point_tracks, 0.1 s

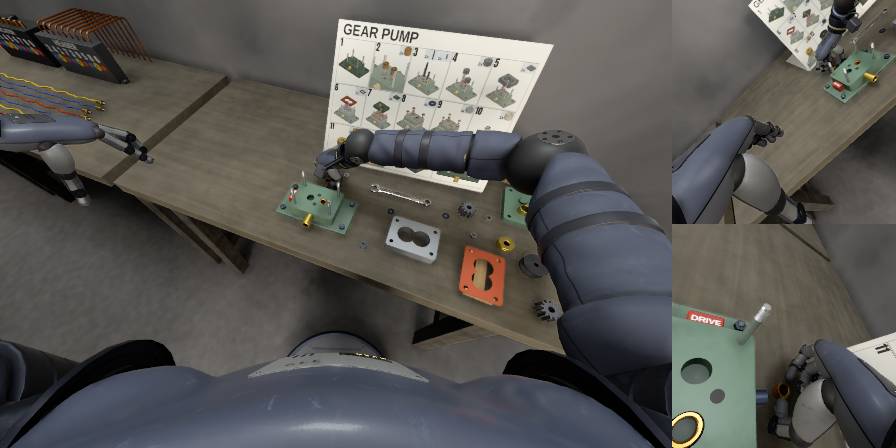R -22 -128 714, 0 52 85, -63 -66 41, 13, tips 17 27 106, 17 67 108, 6 43 74, -10 40 66, -21 39 59. L -391 -84 418, 0 52 85, -52 73 -45, 96, tips 15 12 123, 21 -106 124, 4 -106 125, -13 -107 122, -28 -104 102. Base. Head 1 58. Camera 1405, 0 -52 -85
0: (326.6, 149.9, 0.612)
1: (331.1, 184.3, 0.708)
2: (324.5, 177.8, 0.721)
3: (0.017, 0.027, 0.106)
4: (0.017, 0.067, 0.108)
5: (0.006, 0.043, 0.074)
6: (-0.010, 0.040, 0.066)
7: (-0.021, 0.039, 0.059)
10: (43.6, 113.8, 0.315)
11: (82.6, 198.2, 0.392)
12: (143.8, 156.2, 0.444)
13: (0.015, 0.012, 0.123)
14: (0.021, -0.106, 0.124)
15: (0.004, -0.106, 0.125)
16: (-0.013, -0.107, 0.122)
17: (-0.028, -0.104, 0.102)
base: (0.000, 0.000, 0.000)
head: (0.023, 1.019)

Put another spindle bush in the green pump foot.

0: (326.6, 150.7, 0.614)
1: (331.2, 184.9, 0.710)
2: (324.5, 178.4, 0.723)
3: (0.017, 0.026, 0.106)
10: (43.7, 113.9, 0.316)
11: (82.7, 198.2, 0.392)
12: (143.8, 156.2, 0.444)
